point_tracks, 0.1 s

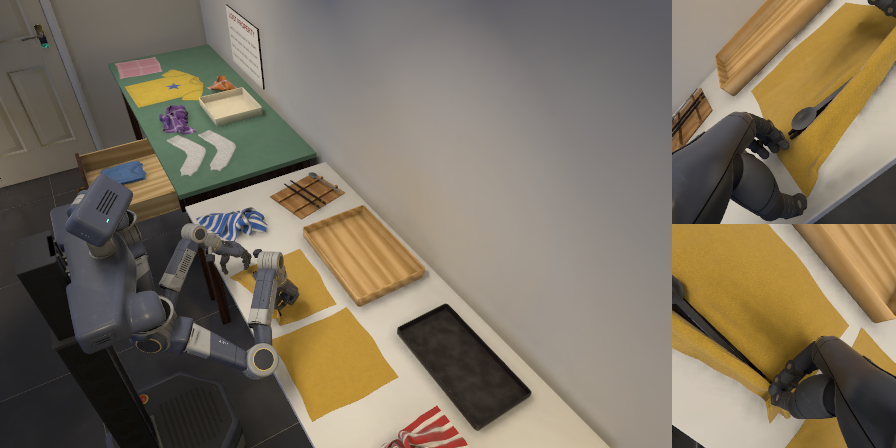R -200 280 1655, -33 85 40, 71 -5 70, 0, tips 15 40 126, 24 46 124, 7 51 127, -10 43 56, -22 42 51. L -374 167 1796, 0 75 66, -92 26 -29, 58, tips 15 -9 125, 21 -80 126, 4 -85 125, -13 -84 122, -28 -82 109. Base. Camera 2159, 0 -75 -66
0: (287.4, 276.0, 1.606)
1: (274.9, 304.5, 1.648)
2: (279.5, 303.5, 1.662)
3: (0.015, 0.040, 0.126)
4: (0.024, 0.046, 0.124)
5: (0.007, 0.051, 0.127)
6: (-0.010, 0.043, 0.056)
7: (-0.022, 0.042, 0.051)
10: (230.7, 244.5, 1.717)
11: (224.9, 270.5, 1.785)
12: (245.4, 264.6, 1.808)
13: (0.015, -0.009, 0.125)
14: (0.021, -0.080, 0.126)
15: (0.004, -0.085, 0.125)
16: (-0.013, -0.084, 0.122)
17: (-0.028, -0.082, 0.109)
base: (0.000, 0.000, 0.000)

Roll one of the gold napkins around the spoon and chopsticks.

0: (287.4, 276.0, 1.606)
1: (274.9, 304.6, 1.648)
2: (279.5, 303.6, 1.662)
3: (0.016, 0.055, 0.120)
4: (0.022, 0.043, 0.123)
5: (0.006, 0.044, 0.123)
6: (-0.010, 0.044, 0.055)
7: (-0.021, 0.041, 0.052)
10: (231.1, 245.0, 1.717)
11: (227.6, 270.4, 1.787)
12: (243.5, 265.6, 1.806)
13: (0.015, -0.019, 0.125)
14: (0.021, -0.075, 0.126)
15: (0.004, -0.073, 0.125)
16: (-0.013, -0.073, 0.122)
17: (-0.028, -0.078, 0.109)
